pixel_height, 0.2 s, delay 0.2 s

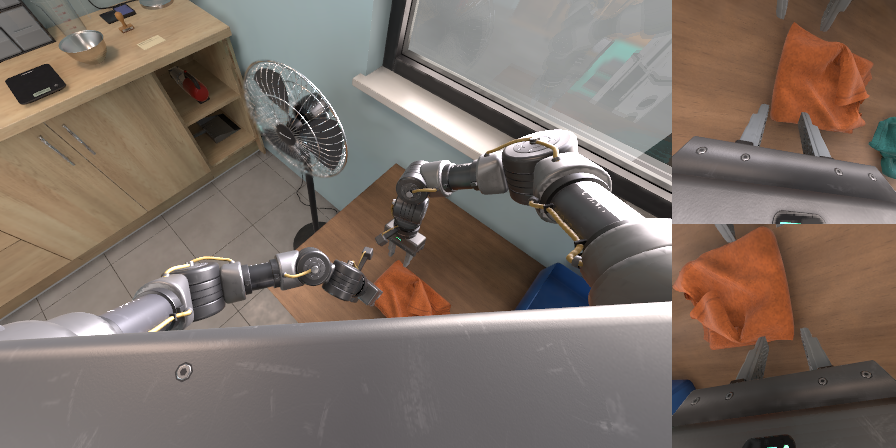R 194 783 309, 2 96 -27, -69 21 69, 46. L 101 784 213, 42 89 15, 69 -21 -69, 42. Base. Camera 855, 0 88 48, 100 0 0

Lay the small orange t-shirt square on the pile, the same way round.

R397262037500500500497 L370291036500500500500 B500500500
